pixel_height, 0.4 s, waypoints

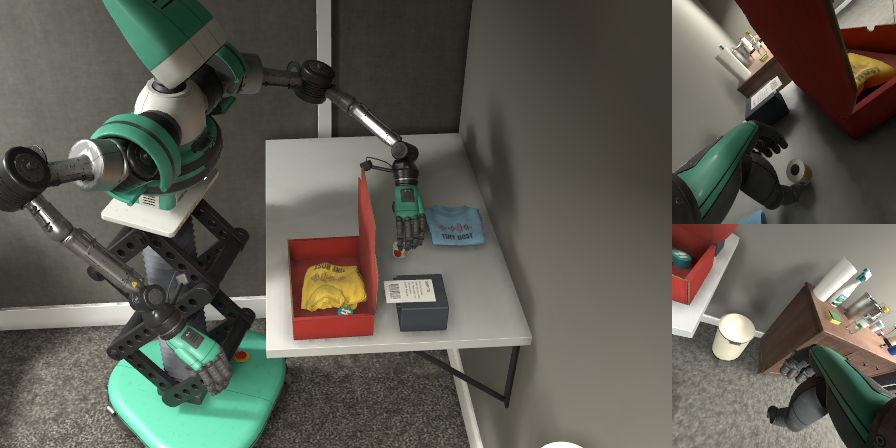R -265 1292 1167, 0 100 0, 93 0 -37, 50, tips 15 14 125, 21 79 125, 4 79 125, -13 80 121, -28 82 109. L 168 1329 1669, 0 99 -11, -5 11 99, 56, tips 15 -12 124, 21 -82 125, 4 -82 125, -13 -83 122, -28 -85 109. Base. Camera 1381, 0 61 79, 100 0 0

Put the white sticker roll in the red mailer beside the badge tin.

R207375089500500500501t500500500m500500500l500500500 L399247021500500500501t500500500i500500500m500500500r500500500l500500499 B500500500
